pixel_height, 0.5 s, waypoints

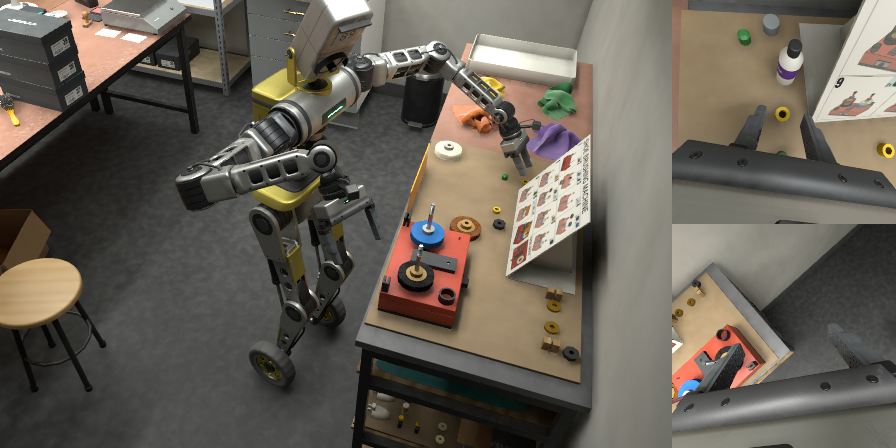R 76 879 896, 38 82 -43, -75 0 -66, 110. L 677 1159 1578, 48 82 -32, -55 0 -83, 46. Base. Camera 1232, 2 67 74, 100 -3 0

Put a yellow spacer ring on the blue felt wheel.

R357245353 L525179028500499500500 B500500500
